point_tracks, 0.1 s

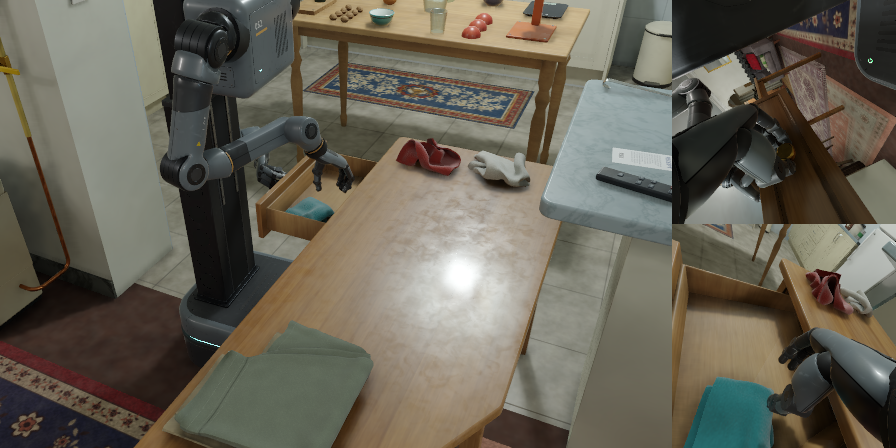R -18 -113 1844, -9 83 55, 91 -15 38, 50, tips 17 13 123, 27 80 125, 6 80 125, -16 80 121. L -158 -129 1993, 87 46 -17, 42 -52 75, 14, tips 16 -29 123, 25 -63 125, 6 -54 125, -13 -53 121. Base. Camera 1657, -1 -82 -57
0: (332.5, 147.2, 1.778)
1: (317.8, 185.7, 1.831)
2: (339.9, 182.7, 1.857)
3: (0.017, 0.013, 0.123)
4: (0.027, 0.080, 0.125)
5: (0.006, 0.080, 0.125)
6: (-0.016, 0.080, 0.121)
10: (252.5, 165.3, 2.014)
11: (287.3, 179.5, 2.006)
12: (282.2, 184.5, 1.981)
13: (0.016, -0.029, 0.123)
14: (0.025, -0.063, 0.125)
15: (0.006, -0.054, 0.125)
16: (-0.013, -0.053, 0.121)
base: (0.000, 0.000, 0.000)

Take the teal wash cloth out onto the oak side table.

0: (331.9, 147.4, 1.777)
1: (316.8, 185.6, 1.831)
2: (339.6, 183.4, 1.853)
3: (0.017, 0.013, 0.124)
6: (-0.015, 0.081, 0.121)
10: (251.8, 165.4, 2.014)
11: (285.7, 180.8, 2.001)
12: (282.7, 183.8, 1.986)
13: (0.021, -0.060, 0.110)
14: (0.023, -0.043, 0.117)
15: (0.006, -0.045, 0.120)
16: (-0.014, -0.054, 0.121)
